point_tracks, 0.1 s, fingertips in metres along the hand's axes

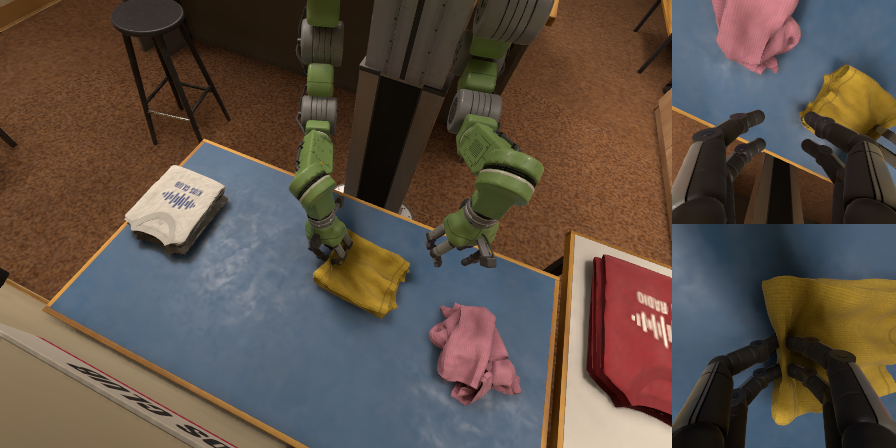R -7 78 862, 16 60 78, 89 25 -37, 3, tips 19 -11 144, 18 8 143, -18 9 144, -18 -8 143. L 246 65 721, -6 53 84, -99 4 -10, 44, tips 18 30 147, 18 -30 147, -18 -30 147, -18 30 147. Base. Camera 1615, 6 -53 -85
0: (323.7, 225.4, 0.768)
1: (328.2, 252.1, 0.866)
2: (336.2, 254.6, 0.858)
3 thumb: (0.019, -0.011, 0.144)
4 index: (0.018, 0.008, 0.143)
5 middle: (-0.018, 0.009, 0.144)
6 ring: (-0.018, -0.008, 0.143)
10: (471.8, 223.3, 0.620)
11: (434.9, 253.8, 0.718)
12: (463.4, 252.4, 0.724)
13 thumb: (0.018, 0.030, 0.147)
14 index: (0.018, -0.030, 0.147)
15 middle: (-0.018, -0.030, 0.147)
16 ring: (-0.018, 0.030, 0.147)
base: (0.000, 0.000, 0.000)

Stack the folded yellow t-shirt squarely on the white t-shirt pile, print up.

0: (324.5, 223.1, 0.759)
1: (329.6, 250.4, 0.857)
2: (336.6, 252.6, 0.849)
3 thumb: (0.019, 0.010, 0.133)
4 index: (0.018, -0.021, 0.126)
5 middle: (-0.018, -0.022, 0.125)
6 ring: (-0.018, 0.022, 0.125)
10: (471.7, 223.3, 0.620)
11: (434.9, 253.8, 0.718)
12: (463.3, 252.4, 0.724)
16 ring: (-0.018, 0.030, 0.146)
